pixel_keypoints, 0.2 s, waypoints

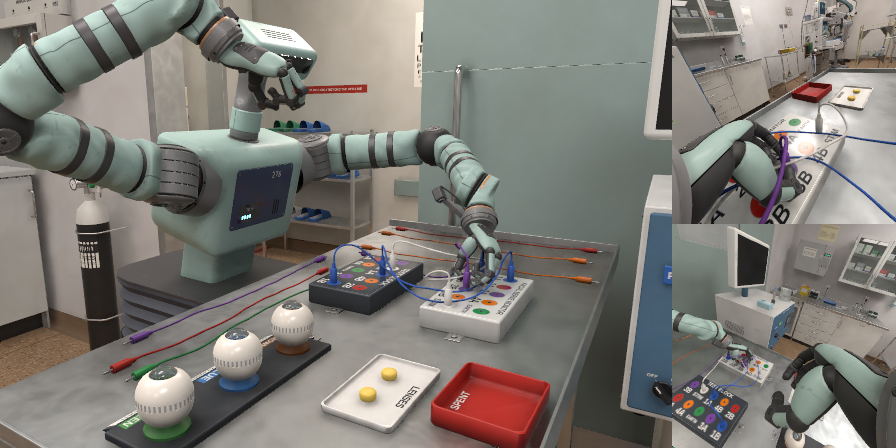R -74 -165 772, 27 76 60, 85 11 -52, 10, tips 14 23 90, 15 56 91, 5 36 63. L 218 101 885, -49 86 -10, -50 -18 85, 8, tips 14 -25 91, 15 -54 92, 6 -37 62. Base. Camera 1194, 0 -98 -21

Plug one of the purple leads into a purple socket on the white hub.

R419213500442331498455331501t500500500i500500500m500500500 L654481486621576500635584495t500500500i499499500m500500500 B500500500
